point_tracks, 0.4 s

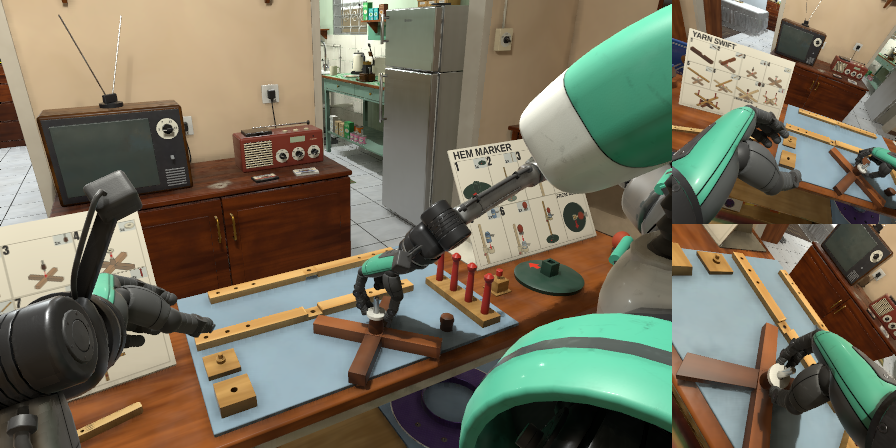R 76 158 826, 0 91 41, -80 -25 55, 28, tips 16 25 124, 23 69 125, 6 68 125, -10 43 56, -22 42 51. L -158 92 464, 48 29 82, 80 23 -55, 48, tips 15 -15 124, 21 -78 125, 4 -78 125, -12 -79 122, -27 -81 109. Base. Camera 552, -2 -92 -40
0: (379.7, 251.5, 0.776)
1: (388.2, 314.3, 0.813)
2: (365.9, 305.0, 0.839)
3: (0.016, 0.025, 0.124)
4: (0.023, 0.069, 0.125)
5: (0.006, 0.068, 0.125)
6: (-0.010, 0.043, 0.056)
7: (-0.022, 0.042, 0.051)
10: (66.6, 293.4, 0.365)
11: (201.8, 324.4, 0.445)
12: (160.9, 302.0, 0.482)
13: (0.015, -0.015, 0.124)
14: (0.021, -0.078, 0.125)
15: (0.004, -0.078, 0.125)
16: (-0.012, -0.079, 0.122)
17: (-0.027, -0.081, 0.109)
base: (0.000, 0.000, 0.000)

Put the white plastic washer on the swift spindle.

0: (379.8, 252.0, 0.777)
1: (388.7, 314.9, 0.813)
2: (365.7, 305.3, 0.840)
3: (0.016, 0.024, 0.124)
4: (0.023, 0.070, 0.125)
5: (0.006, 0.069, 0.125)
6: (-0.011, 0.043, 0.055)
7: (-0.021, 0.042, 0.051)
10: (66.8, 293.1, 0.365)
11: (201.9, 324.1, 0.445)
12: (161.1, 301.9, 0.483)
16: (-0.012, -0.078, 0.122)
